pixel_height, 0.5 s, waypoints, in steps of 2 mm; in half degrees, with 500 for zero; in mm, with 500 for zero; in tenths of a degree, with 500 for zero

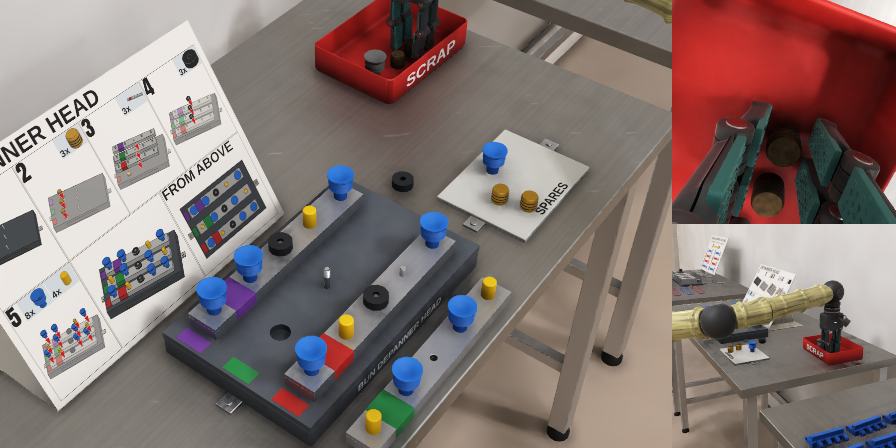R 125 988 1441, 0 100 0, 80 0 -60, 30. Base. Camera 1871, 0 70 71, 100 0 0

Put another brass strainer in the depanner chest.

R412026453500501500505 B500500500
